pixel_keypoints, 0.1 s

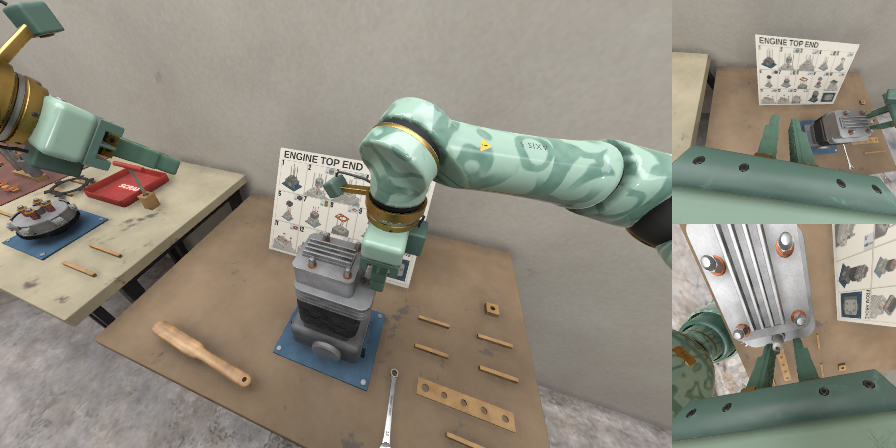R 69 79 391, -1 74 68, 35 -63 69, 26. L -235 -84 340, 40 14 90, 82 37 -43, 15. Base. Head 0 41. Camera 567, 0 -75 -66

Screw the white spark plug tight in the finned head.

R544482517530586514538553513 L195337503 B500500500
